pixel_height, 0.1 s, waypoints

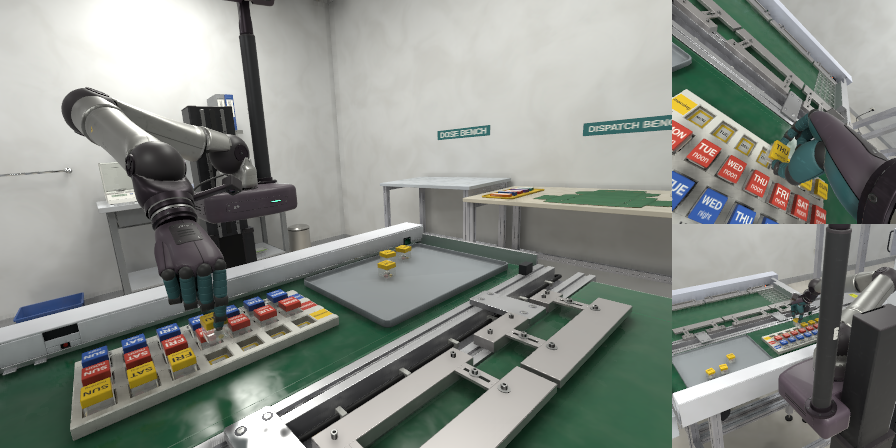R -188 207 432, 0 100 0, 61 0 -79, 14, tips 15 27 124, 15 66 125, 7 45 63, -10 42 56, -22 41 51. Base. Camera 286, -2 21 98, 100 8 0

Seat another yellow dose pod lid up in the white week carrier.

R214327059500500500486t501514496i502487497m500500500r500500500l500500500 B499500500
